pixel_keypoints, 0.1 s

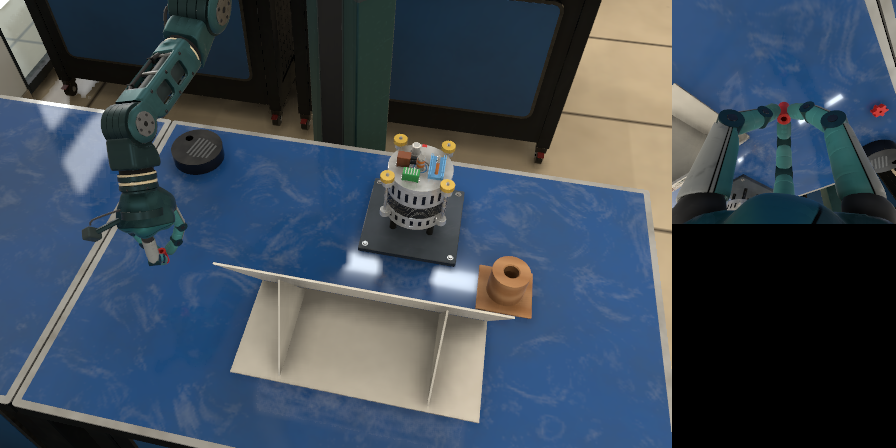R -304 48 1085, 1 63 78, -12 -77 62, 10, tips 0 -14 152, 12 7 152, -11 6 152. Base. Camera 981, -1 -63 -78

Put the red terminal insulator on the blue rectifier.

R306463487324538491325524485t500510495i487492492m513492492 B500500500
